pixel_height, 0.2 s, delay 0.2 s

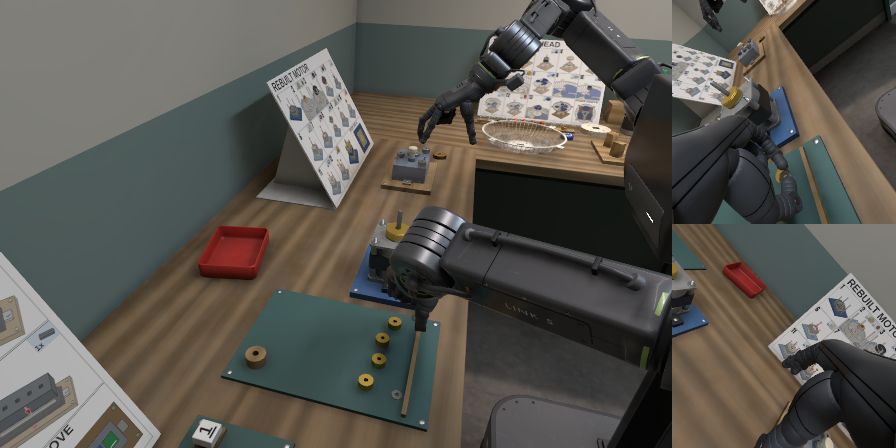R 231 309 861, 0 100 0, -100 0 10, 81, tips 13 -11 103, 20 88 105, 6 90 105, -8 34 56, -18 33 50. L 122 427 465, 0 100 -1, -7 -1 -100, 4, tips 14 -27 91, 15 -48 92, 6 -38 52, -9 -35 47, -18 -35 43. Base. Camera 482, 1 51 86, 100 -2 0

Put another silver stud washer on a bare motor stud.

R447138173500500500500i500501500m500500500r500500500l500500499 L420253103500495500497t501493496i501505497m500500500r500500500l500500500 B500500500
